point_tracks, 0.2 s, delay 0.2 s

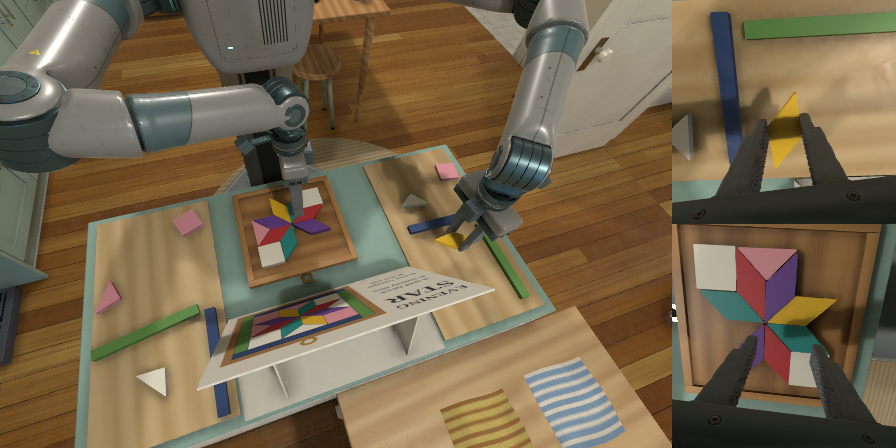R -96 -57 755, -3 57 82, -23 -80 55, 62. L 281 31 727, -4 48 87, 40 81 -43, 36. Base. Camera 701, 5 -50 -86
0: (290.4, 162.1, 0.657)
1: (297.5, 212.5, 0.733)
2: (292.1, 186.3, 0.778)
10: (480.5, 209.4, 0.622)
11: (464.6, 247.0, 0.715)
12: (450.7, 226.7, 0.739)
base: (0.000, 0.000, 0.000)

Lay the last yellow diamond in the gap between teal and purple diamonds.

0: (254.5, 201.0, 0.601)
1: (262.4, 250.8, 0.678)
2: (265.4, 219.2, 0.723)
10: (435.2, 209.7, 0.613)
11: (422.2, 244.2, 0.711)
12: (416.1, 225.8, 0.731)
